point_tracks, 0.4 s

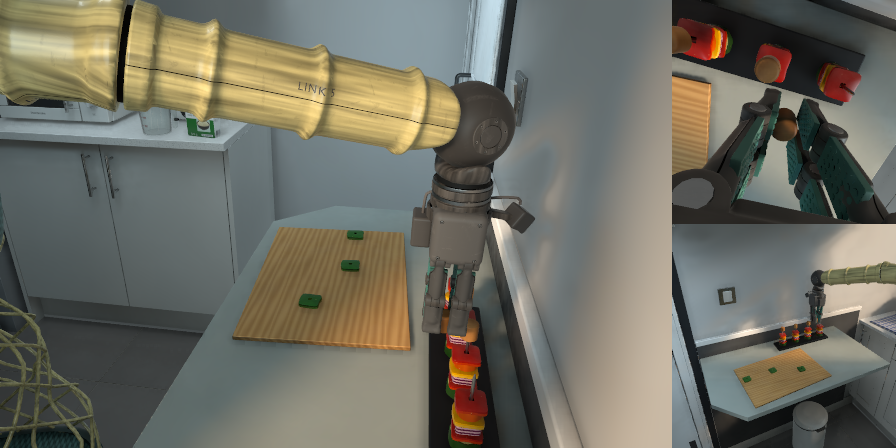R 131 107 636, -2 90 44, -16 43 -89, 18. Camera 525, 1 -90 -43
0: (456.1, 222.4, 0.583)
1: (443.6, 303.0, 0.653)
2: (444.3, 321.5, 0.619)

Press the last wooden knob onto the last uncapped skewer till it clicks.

0: (506.0, 251.8, 0.529)
1: (487.9, 339.1, 0.594)
2: (490.6, 356.4, 0.567)
